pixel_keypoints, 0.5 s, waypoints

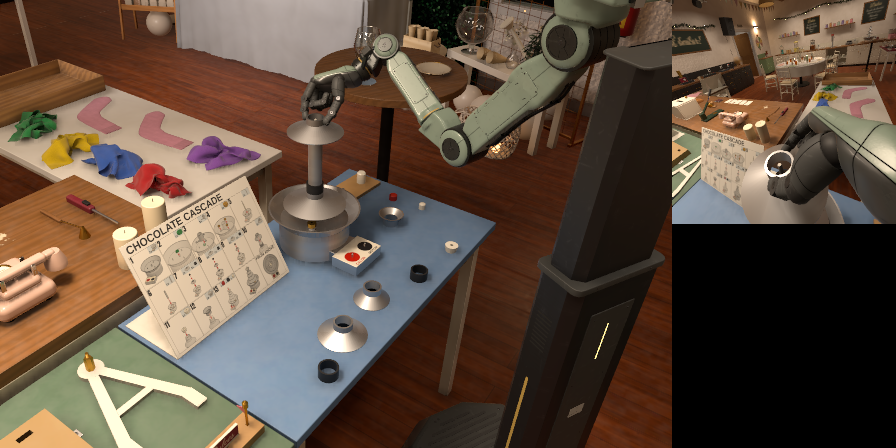R -53 -289 1667, -33 94 -12, -90 -27 35, 27, tips 19 24 149, 20 85 150, 8 54 76, -14 52 67. Base. Camera 1113, 3 -83 -56

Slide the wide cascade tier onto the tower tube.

R494286505484348507474344504t502525494i503475493m500500500r500500500 B500500500
